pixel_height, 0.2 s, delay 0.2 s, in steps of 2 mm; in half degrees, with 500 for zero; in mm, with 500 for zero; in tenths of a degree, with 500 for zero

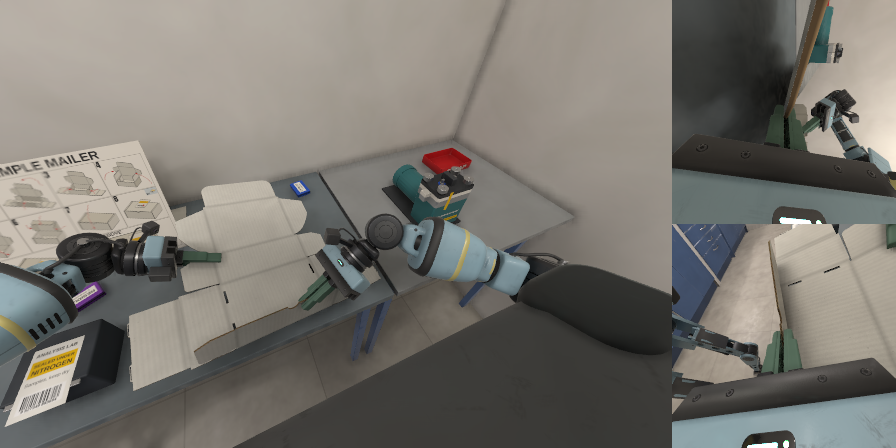R -58 452 210, -73 50 -47, -53 2 84, 3. L -274 441 307, 87 41 27, 45 -89 -12, 4. Base. Camera 1334, 0 73 69, 100 0 0

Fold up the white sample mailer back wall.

R304300439497498494497 L217255453527513515496
